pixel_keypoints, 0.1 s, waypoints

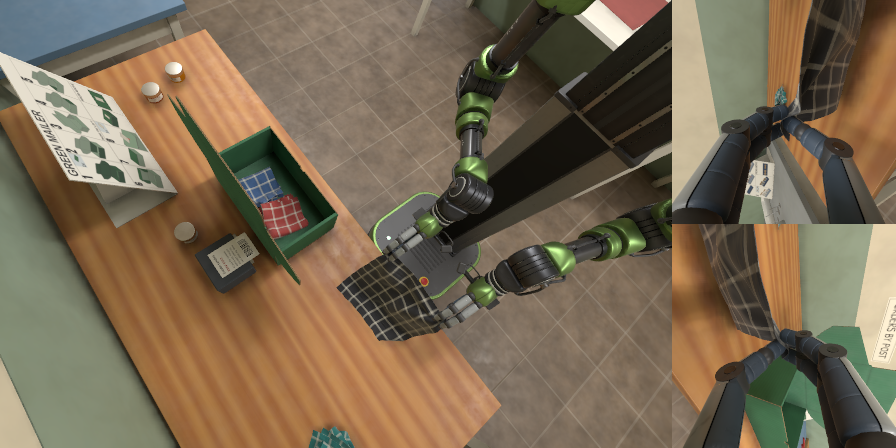R 142 74 803, -78 61 12, -21 -9 -97, 0, tips 0 -7 146, 12 4 148, -12 3 148. L 258 233 764, -79 61 11, 21 9 97, 0, tips 0 7 146, 12 -4 148, -12 -4 148. Base. Camera 934, 12 -32 -94

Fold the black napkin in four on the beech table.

R596490388553534414551534403t500512495i500489495m500491496 L655612377606651402607656389t500489495i500510495m500511495 B500500500
